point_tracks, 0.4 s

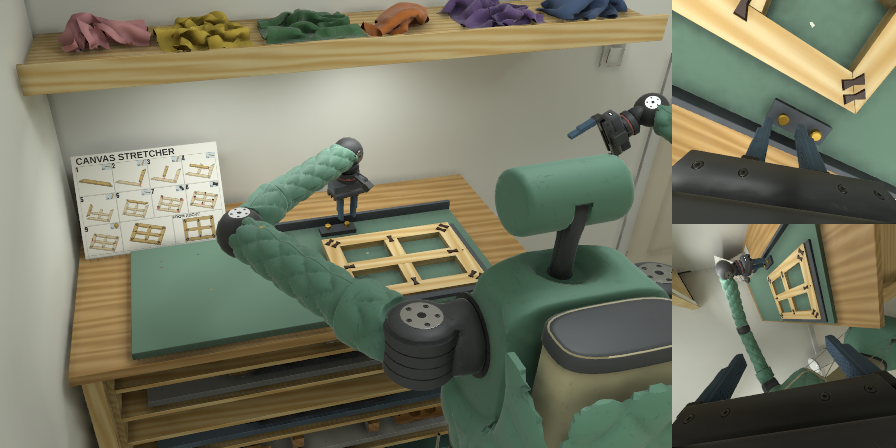R 648 -190 1776, -85 52 12, 50 71 49, 110. L 33 -30 2033, -1 84 55, -87 27 -42, 32. Base. Camera 1168, 0 -84 -55
0: (620.2, 127.0, 1.762)
1: (571.6, 132.3, 1.743)
2: (587.5, 169.7, 1.808)
10: (346.5, 178.5, 1.967)
11: (338.4, 215.3, 2.022)
12: (353.2, 210.9, 2.044)
base: (0.000, 0.000, 0.000)

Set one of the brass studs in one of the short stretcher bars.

0: (620.0, 127.0, 1.762)
1: (571.3, 132.3, 1.744)
2: (587.3, 169.7, 1.808)
10: (346.3, 186.5, 1.982)
11: (338.4, 222.9, 2.036)
12: (353.1, 218.4, 2.058)
